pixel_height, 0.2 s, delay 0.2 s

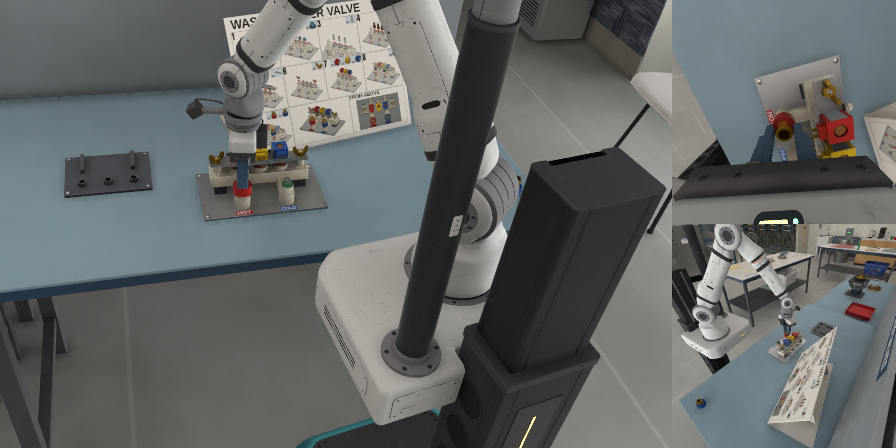R -111 817 1074, -1 100 0, -10 0 100, 26. Base. Camera 893, 6 65 76, 100 -9 0

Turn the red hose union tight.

R242175077500400499500 B500500500
